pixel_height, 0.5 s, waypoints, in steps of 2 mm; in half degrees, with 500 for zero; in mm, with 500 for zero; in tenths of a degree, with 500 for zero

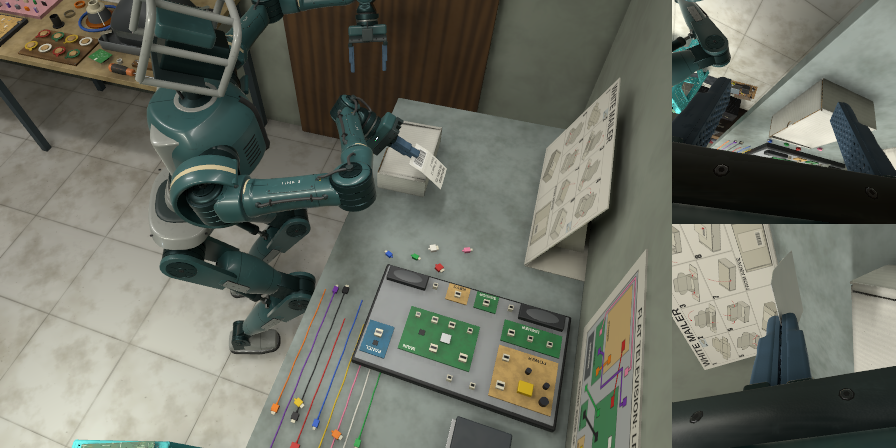R 130 983 908, 81 51 -28, -48 86 16, 0. L 27 1005 1292, -1 85 -53, 100 0 -2, 85. Base. Camera 1876, -6 81 58, 100 7 0

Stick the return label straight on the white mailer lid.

R403127436500499499500 L368066436500500500500 B500500500
